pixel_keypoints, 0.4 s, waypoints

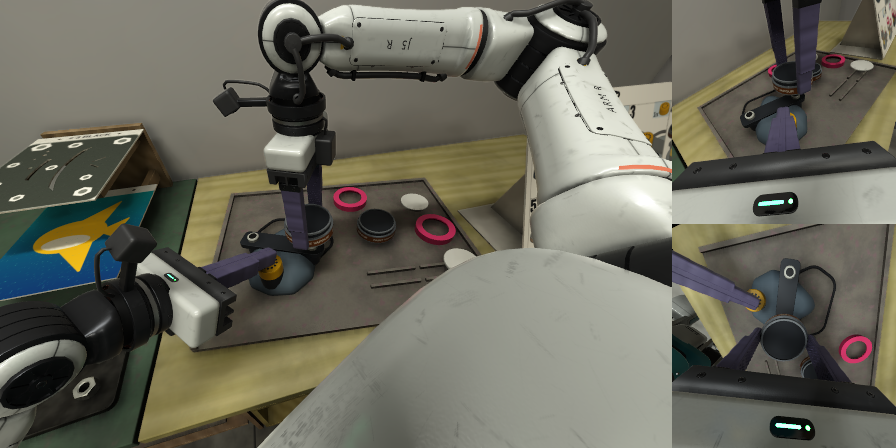R -47 -3 436, 0 73 69, 19 -67 71, 83. L -113 55 413, 47 -17 87, 84 37 -39, 0. Base. Head -44 43. Camera 413, 0 -73 -68

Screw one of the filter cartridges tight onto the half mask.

R468407507465529513479475497 L364595528436560524427553524
